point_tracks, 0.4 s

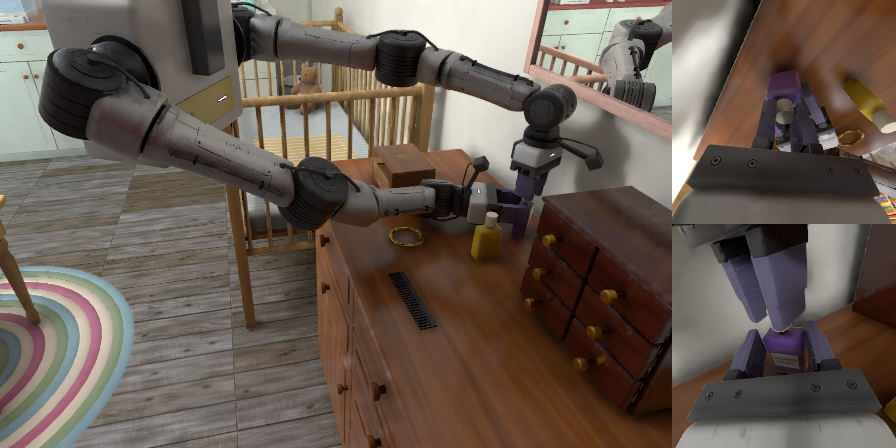R 385 -35 974, 97 12 -20, -23 53 -82, 51. L 395 -70 949, 0 84 54, -78 34 -53, 20. Base. Camera 557, 0 -84 -54
0: (459.6, 199.7, 0.998)
1: (516.7, 198.0, 1.003)
2: (519.8, 214.8, 0.945)
10: (542.3, 133.2, 0.884)
11: (522.4, 191.6, 0.939)
12: (533.4, 185.7, 0.960)
base: (0.000, 0.000, 0.000)

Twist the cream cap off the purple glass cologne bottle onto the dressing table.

0: (459.4, 199.7, 0.998)
1: (516.7, 199.0, 1.000)
2: (519.3, 213.6, 0.949)
10: (542.5, 133.1, 0.884)
11: (530.6, 192.2, 0.936)
12: (526.4, 185.0, 0.962)
